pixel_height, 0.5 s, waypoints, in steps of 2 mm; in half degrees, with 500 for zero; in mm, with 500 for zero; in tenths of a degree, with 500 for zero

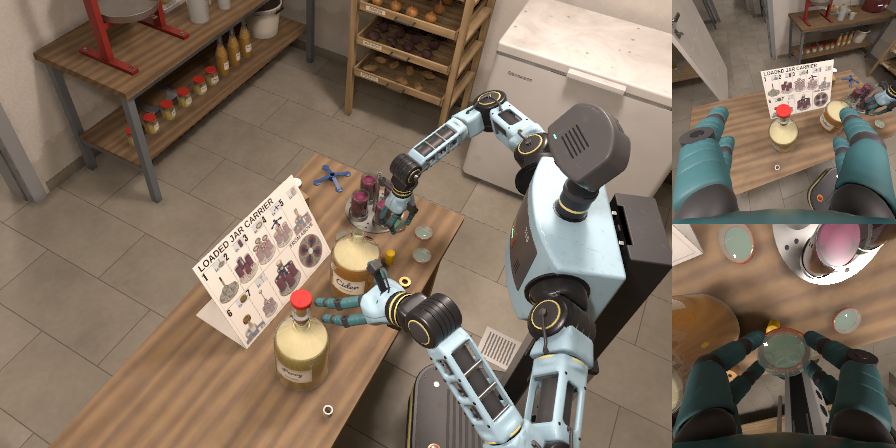R 231 1281 1110, 0 100 -1, 77 0 64, 39, tips 19 -27 130, 19 28 130, -19 29 130, -19 -29 130. L 62 892 598, -54 57 61, 75 0 66, 112, tips 19 66 131, 19 -66 131, -19 -66 131, -19 66 131. Base. Camera 2198, 3 76 65, 100 -4 0

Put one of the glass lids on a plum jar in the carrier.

R368192457500596500485t499523491i501462482m501459481r501540481 L350291653500500500500 B500500500
